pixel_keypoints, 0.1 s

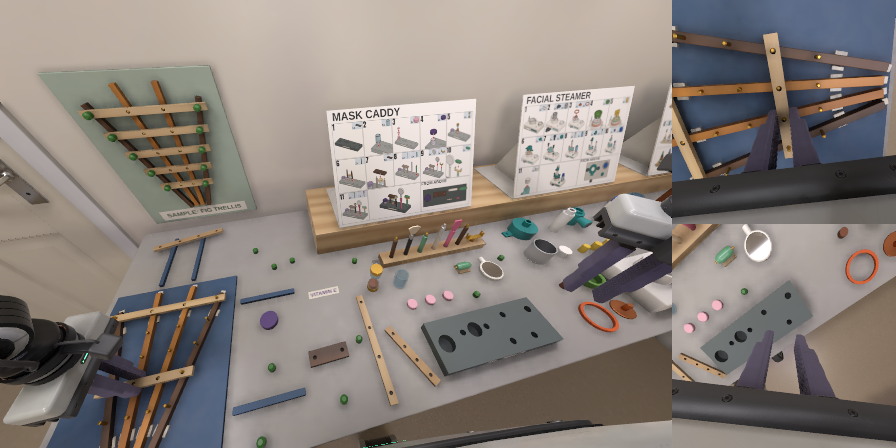R 430 110 384, 0 70 71, 86 36 -36, 30. L -385 301 423, -1 71 70, 22 69 -69, 15. Base. Head -7 45. Camera 546, 0 -71 -71

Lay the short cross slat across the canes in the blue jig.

L248711500291760487302713512 B500500500
